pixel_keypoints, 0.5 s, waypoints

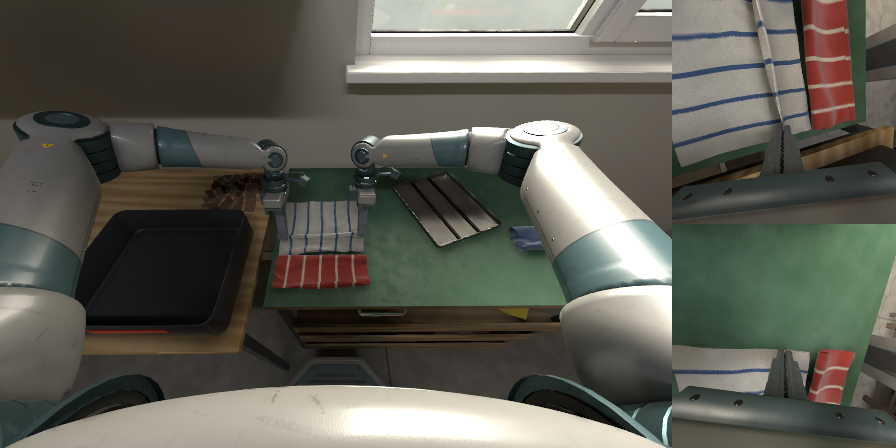R 83 24 732, 1 82 57, 0 57 -82, 2. L -167 36 724, 0 82 57, 1 57 -82, 2. Base. Head 0 52. Camera 620, 0 -61 -79

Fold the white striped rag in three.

R525451564524505506525507515 L445457563448512513448511504 B500500500 E501500
